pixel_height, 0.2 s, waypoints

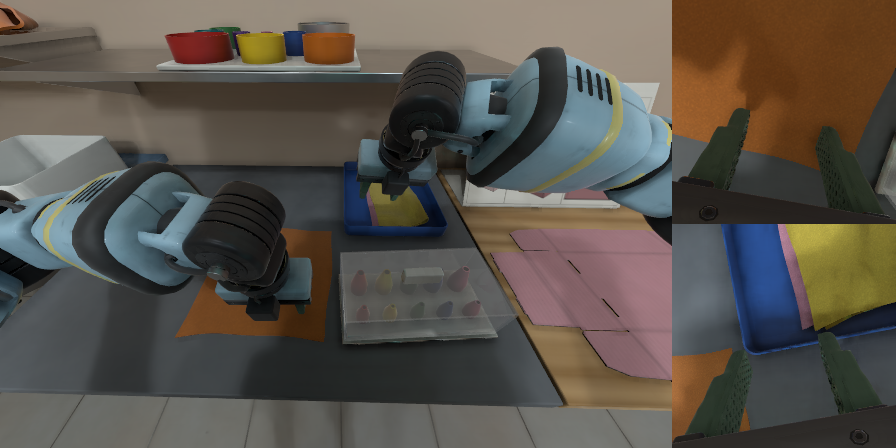R 83 261 356, -7 89 45, 100 8 -1, 50. L -88 356 172, 0 99 13, 100 0 0, 50. Base. Head 2 44. Camera 395, 0 70 72, 100 0 0

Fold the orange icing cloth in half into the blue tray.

R362194130501500502500 L275305040499502499500 B501500500
